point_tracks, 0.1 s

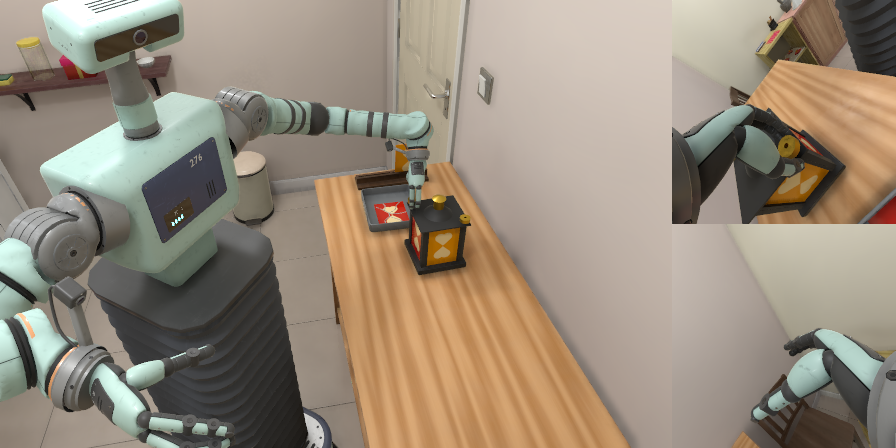R -122 165 484, 91 -6 40, 36 57 -74, 81, tips 13 -10 103, 18 89 104, 3 90 105. L 218 -66 1376, 5 77 64, 0 -64 77, 34, tips 13 -16 104, 20 -63 106, 5 -62 105. Base. Camera 1008, -6 -77 -63
0: (76.6, 415.3, 0.436)
1: (204.4, 350.6, 0.521)
2: (222.2, 434.2, 0.447)
3: (0.013, -0.010, 0.103)
4: (0.018, 0.089, 0.104)
5: (0.003, 0.090, 0.105)
10: (414.6, 164.0, 1.300)
11: (411.1, 194.2, 1.397)
12: (413.4, 205.6, 1.356)
13: (0.013, -0.016, 0.104)
14: (0.020, -0.063, 0.106)
15: (0.005, -0.062, 0.105)
base: (0.000, 0.000, 0.000)

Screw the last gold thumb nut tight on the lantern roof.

0: (75.2, 414.3, 0.436)
1: (203.1, 349.8, 0.522)
2: (220.6, 433.2, 0.447)
10: (413.9, 163.4, 1.300)
11: (406.6, 194.6, 1.395)
12: (417.3, 204.3, 1.358)
13: (0.013, -0.017, 0.104)
